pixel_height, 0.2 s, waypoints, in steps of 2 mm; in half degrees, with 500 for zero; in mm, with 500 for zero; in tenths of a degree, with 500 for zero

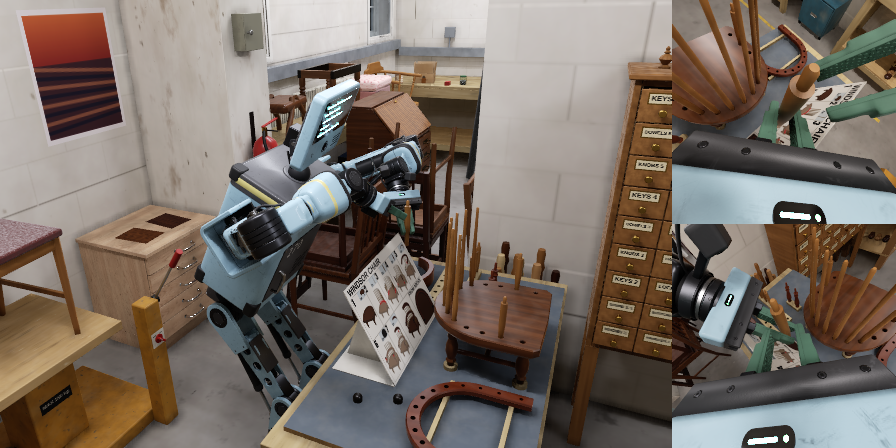R 164 569 1412, 71 58 40, 48 0 -88, 30. L 194 628 1427, 12 65 -75, -99 0 -16, 16. Base. Camera 1755, -1 39 92, 100 2 0

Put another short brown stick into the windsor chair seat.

R399212593 L406229564500500500484 B500500500
